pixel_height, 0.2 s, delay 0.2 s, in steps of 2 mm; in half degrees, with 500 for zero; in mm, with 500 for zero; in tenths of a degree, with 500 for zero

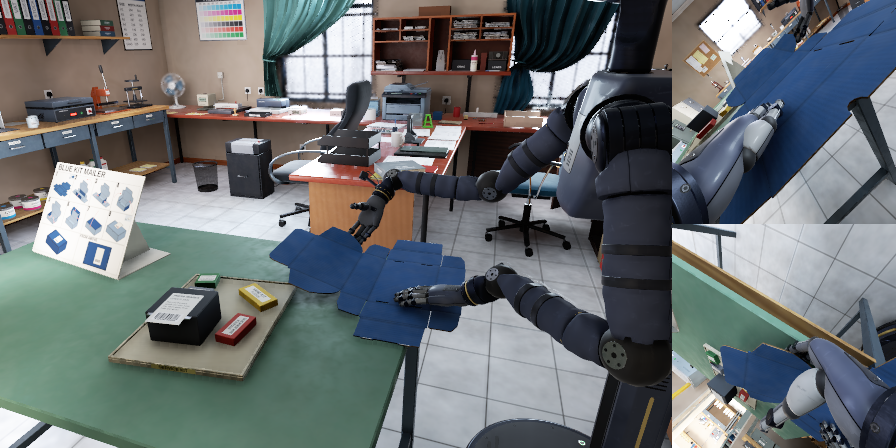R 35 508 1282, -61 0 -79, -17 98 13, 96, tips 15 -12 123, 21 106 124, 4 107 125, -12 107 122, -28 105 102. L 236 641 948, -22 97 14, 80 26 -55, 30, tips 55 -104 74, 27 -143 97, 5 -153 102, -18 -145 97, -40 -123 85. Base. Camera 1425, -1 37 93, 100 1 0

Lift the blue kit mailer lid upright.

R352220469513481520500t500500500i500498501m500500500r500498500l500501500 L433323388498498495486t500500500i500500500m496515514r500500500l500500500 B500500500
